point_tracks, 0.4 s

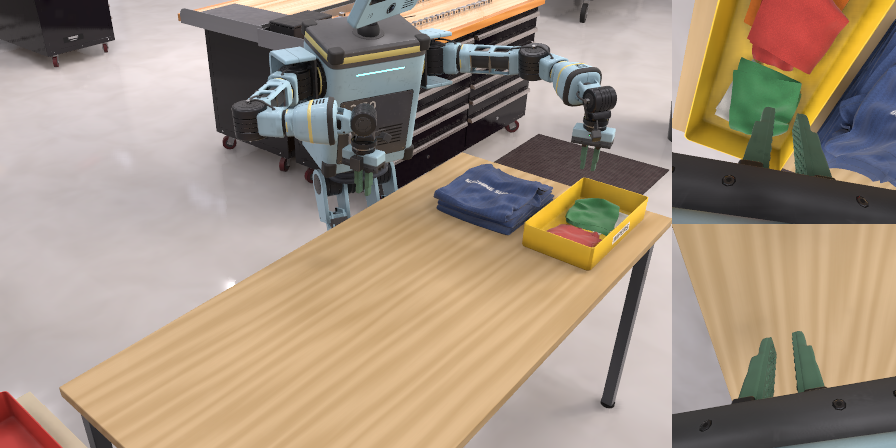R 77 -96 1923, 2 86 51, 82 28 -50, 18. L 752 -174 2059, 3 86 52, -87 -23 43, 20. Base. Camera 1138, -2 -86 -51
0: (362.7, 149.2, 1.862)
1: (356.9, 186.8, 1.933)
2: (368.3, 190.2, 1.914)
10: (593.5, 127.2, 1.997)
11: (580.3, 163.3, 2.068)
12: (594.0, 165.8, 2.050)
base: (0.000, 0.000, 0.000)

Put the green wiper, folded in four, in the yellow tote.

0: (362.7, 149.2, 1.861)
1: (356.9, 186.8, 1.933)
2: (368.4, 190.3, 1.914)
10: (589.7, 128.2, 1.980)
11: (576.6, 164.4, 2.052)
12: (589.9, 167.6, 2.031)
